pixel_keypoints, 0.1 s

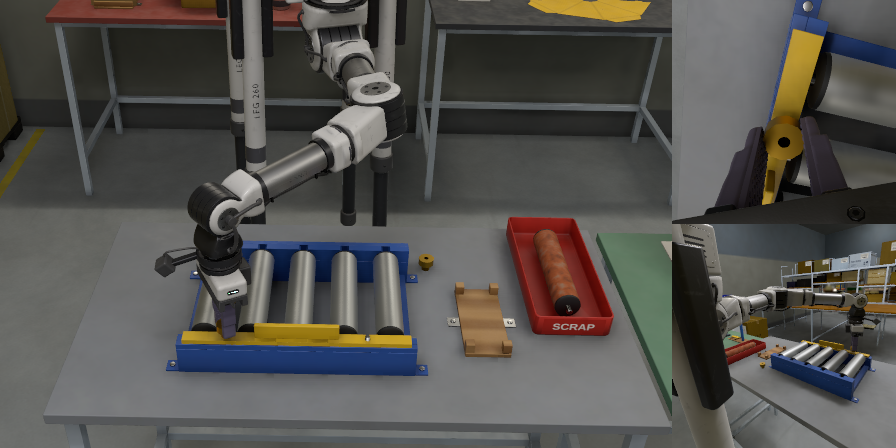R -182 163 1342, -1 83 56, -44 -51 74, 27. Base. Camera 989, 1 -83 -56

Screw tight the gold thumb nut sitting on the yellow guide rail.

R384559502388653508390641494 B500500500
